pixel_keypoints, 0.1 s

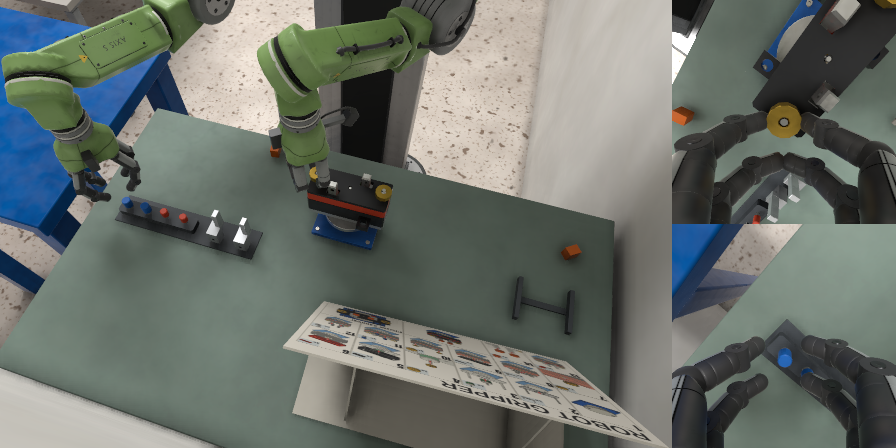R -411 -76 869, 0 48 88, 88 -42 23, 29, tips 19 -23 146, 18 22 146, -18 22 147, -18 -23 147. L -51 -83 813, 1 47 88, 32 83 -45, 22, tips 18 19 146, 18 -19 146, -18 -6 141, -18 6 141. Base. Camera 1603, -1 -48 -88

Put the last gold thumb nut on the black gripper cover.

R249377500265447499293429501t500500500i500500500m500500500r500500500 L465356505470433508471413501t500484494i500522491m500507497r500493497 B500500500
